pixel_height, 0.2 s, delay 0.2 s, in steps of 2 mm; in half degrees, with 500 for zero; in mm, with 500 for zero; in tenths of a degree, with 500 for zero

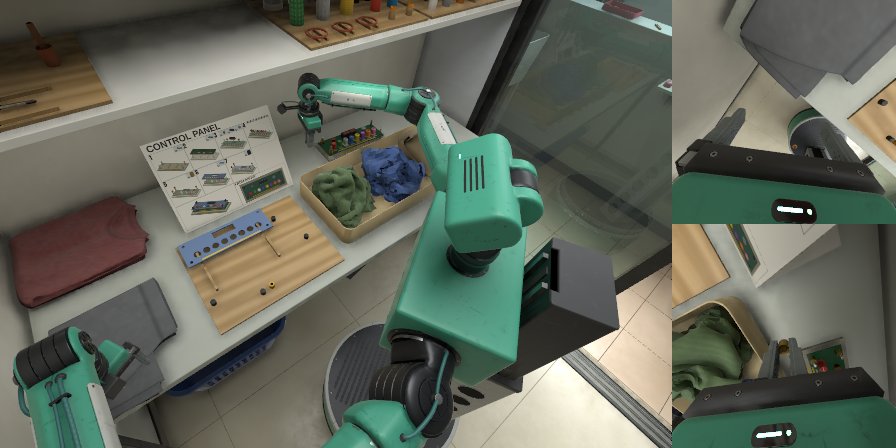R -50 753 971, 0 100 -1, -39 1 92, 15. L -379 731 140, -1 100 0, 41 0 91, 110. Base. Camera 1752, 5 78 62, 100 -6 0

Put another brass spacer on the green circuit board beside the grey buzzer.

R325129495500495500485 L120388511
